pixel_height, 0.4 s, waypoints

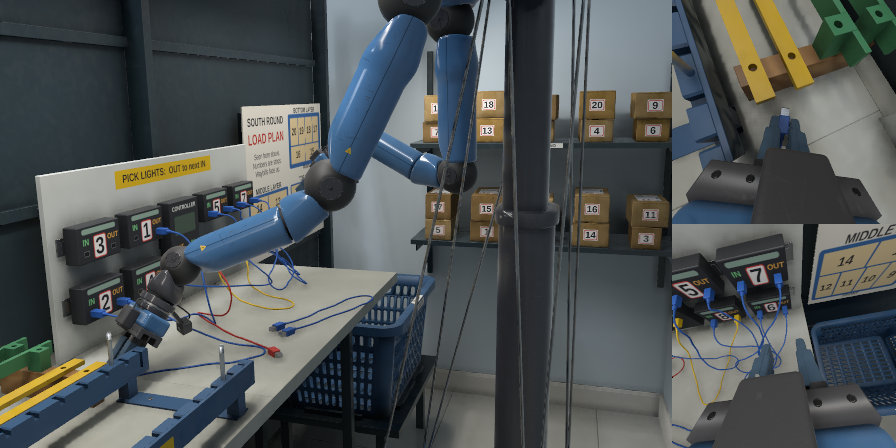R -96 247 1847, -67 71 23, 33 0 94, 34. L -413 471 1111, -51 77 -40, -62 -1 78, 15. Base. Camera 495, 0 19 98, 100 3 0

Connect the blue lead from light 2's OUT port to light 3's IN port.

R303188248 L118298146500555500485 B500500500
